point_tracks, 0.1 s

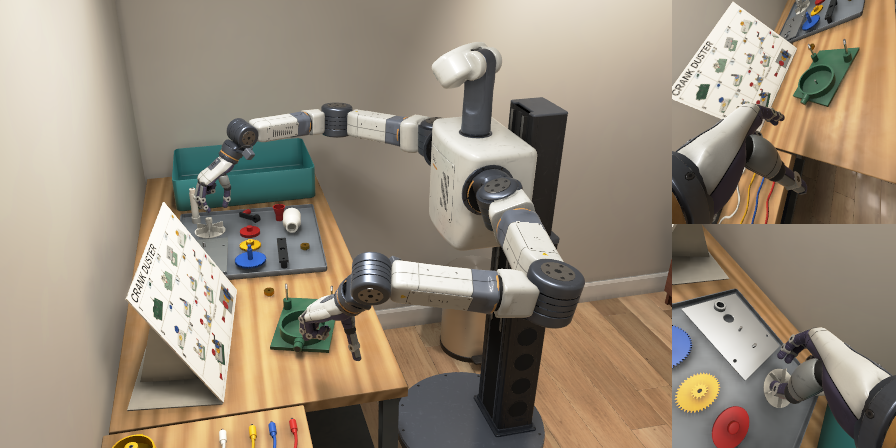R -346 -54 1907, 3 89 45, -90 22 -38, 37, tips 15 21 125, 24 72 125, 6 73 125, -9 40 66, -21 39 60. L -7 233 1292, 2 89 46, 78 27 -57, 96, tips 15 12 123, 23 -106 124, 6 -106 125, -10 -40 66, -22 -39 60. Base. Camera 926, -2 -89 -45
0: (210.2, 165.6, 1.853)
1: (224.4, 202.3, 1.918)
2: (205.2, 206.4, 1.896)
3: (0.015, 0.021, 0.125)
4: (0.024, 0.072, 0.125)
5: (0.006, 0.073, 0.125)
6: (-0.009, 0.040, 0.066)
7: (-0.021, 0.039, 0.060)
10: (329.7, 290.7, 1.237)
11: (355.0, 353.8, 1.259)
12: (308.8, 331.7, 1.325)
13: (0.015, 0.012, 0.123)
14: (0.023, -0.106, 0.124)
15: (0.006, -0.106, 0.125)
16: (-0.010, -0.040, 0.066)
17: (-0.022, -0.039, 0.060)
base: (0.000, 0.000, 0.000)

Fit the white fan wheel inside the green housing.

0: (203.7, 162.6, 1.890)
1: (217.7, 198.6, 1.955)
2: (198.9, 202.7, 1.933)
4: (0.024, 0.072, 0.126)
5: (0.006, 0.074, 0.125)
6: (-0.009, 0.040, 0.065)
7: (-0.022, 0.039, 0.059)
10: (329.6, 290.6, 1.237)
11: (354.9, 353.8, 1.259)
12: (308.8, 331.7, 1.325)
17: (-0.021, -0.039, 0.060)
